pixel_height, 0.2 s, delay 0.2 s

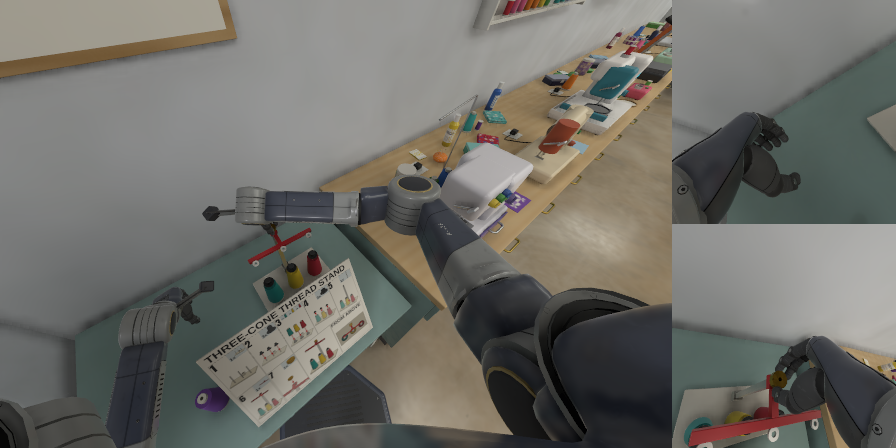R -190 526 408, 0 100 0, -13 0 99, 18, tips 14 30 124, 24 64 126, 6 61 124, -10 42 56, -22 42 51. L -400 635 198, 0 100 0, 70 0 -72, 50, tips 15 -15 124, 21 -79 126, 4 -79 125, -12 -80 122, -27 -82 109. Base. Camera 822, 0 78 62, 100 0 0

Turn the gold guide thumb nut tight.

R271226297499575499485t503514496i499492497m501497499r500500500l501499500 L190310187500500500501t500500500i500500500m500500500r500500500
